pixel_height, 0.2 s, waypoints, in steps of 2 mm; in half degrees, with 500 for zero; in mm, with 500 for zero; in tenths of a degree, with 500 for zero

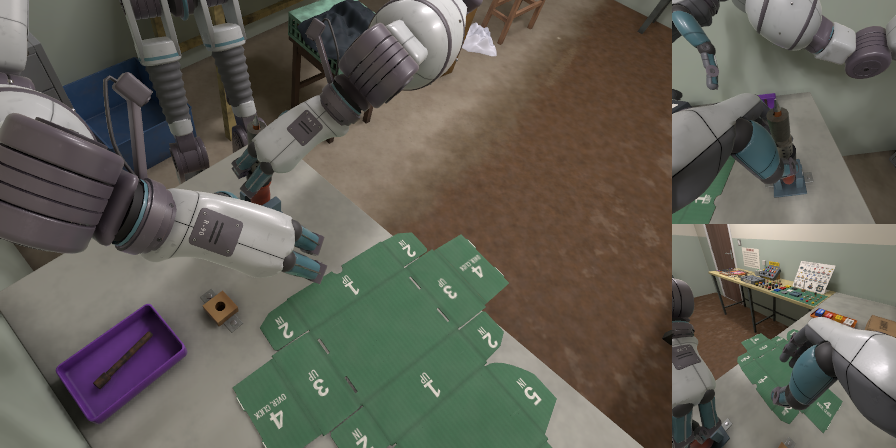R -23 453 273, 21 88 43, 93 -5 -37, 50, tips 21 23 153, 30 93 155, 6 93 155. L -67 547 465, -38 90 22, 56 4 83, 30, tips 26 -27 154, 35 -77 154, 5 -79 154. Base. Camera 1491, 9 83 55, 99 -11 0

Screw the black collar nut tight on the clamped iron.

R275240519500500500501t500500500i500501500m500500500 L258168472501504499485t501453482i494530486m501514495 B500500500
